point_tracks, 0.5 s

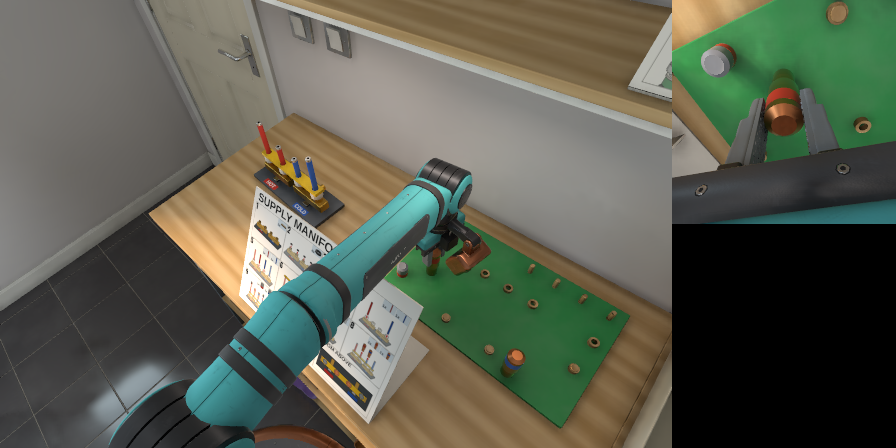R 217 70 878, 12 61 78, 81 -52 28, 29. Base. Camera 833, -13 -61 -78
0: (436.9, 221.2, 0.785)
1: (424.5, 260.5, 0.871)
2: (440.8, 248.6, 0.885)
base: (0.000, 0.000, 0.000)

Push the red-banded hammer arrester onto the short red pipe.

0: (436.9, 214.1, 0.769)
1: (425.5, 253.8, 0.857)
2: (439.3, 243.8, 0.868)
